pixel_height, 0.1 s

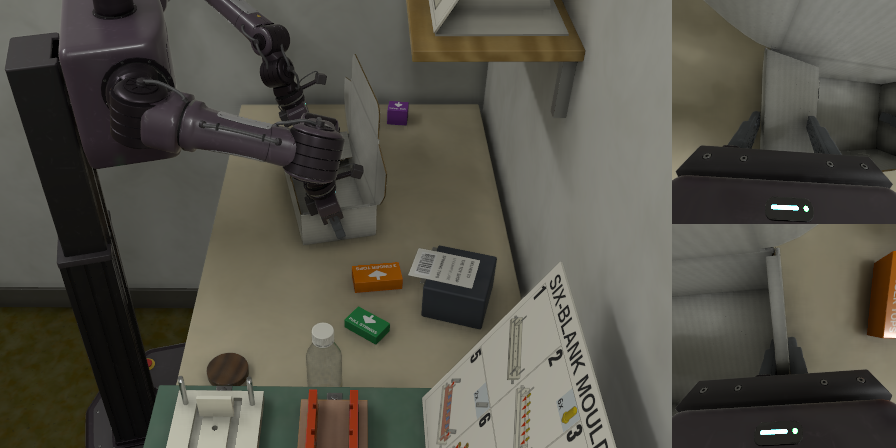R -12 1147 1370, 28 96 3, 19 -2 -98, 11. L -71 1088 1635, 40 91 -13, 15 -21 -97, 64. Base. Camera 1174, -1 64 77, 100 2 0

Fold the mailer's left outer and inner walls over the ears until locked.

R339232018497501499498 L315150066515497508469 B500500500
